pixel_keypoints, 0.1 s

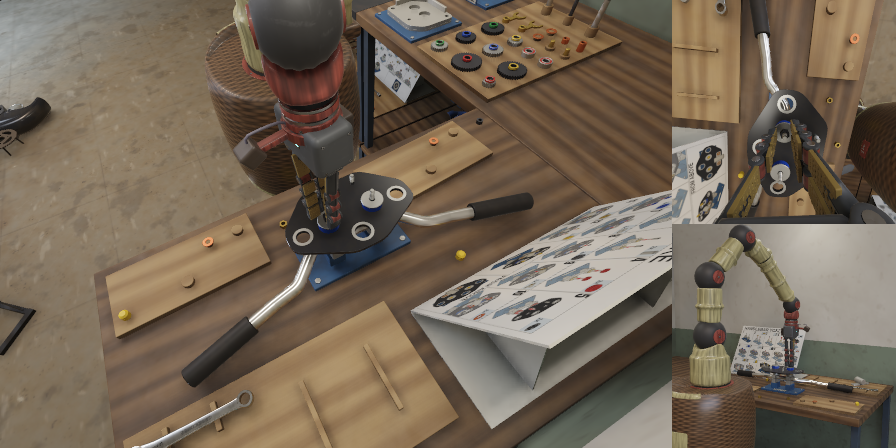R -15 -20 534, 7 57 82, -58 -64 49, 22. Camera 1422, -7 -57 -82

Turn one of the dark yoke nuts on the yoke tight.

R481393498502486506477473491
